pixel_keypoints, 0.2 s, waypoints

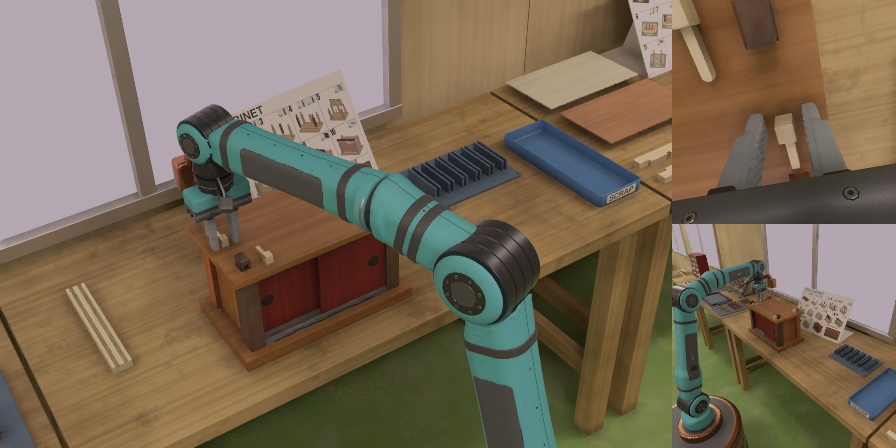R -205 28 1676, 5 80 59, -85 35 -40, 30. Base. Camera 2042, -5 -80 -59

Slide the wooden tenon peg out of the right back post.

R379433496399507496375522496 B500500500
